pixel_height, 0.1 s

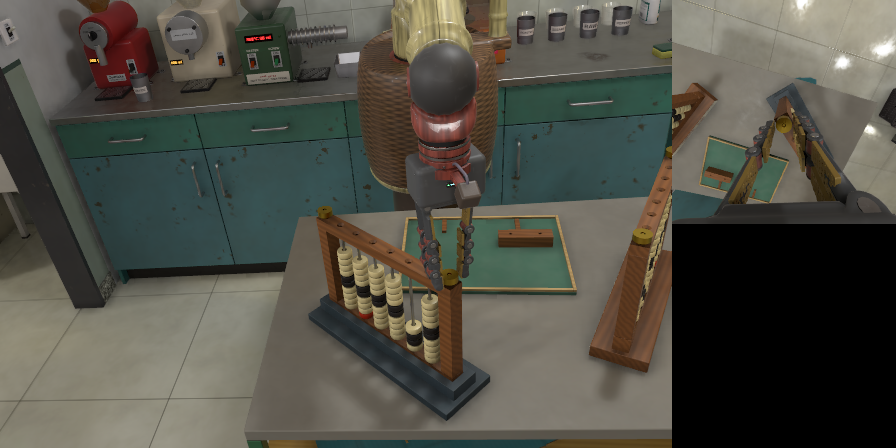R 94 527 672, 0 100 1, -97 1 -22, 30. Base. Camera 781, -7 54 84, 99 12 0

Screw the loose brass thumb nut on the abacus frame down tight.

R447266252500500500509 B500500500
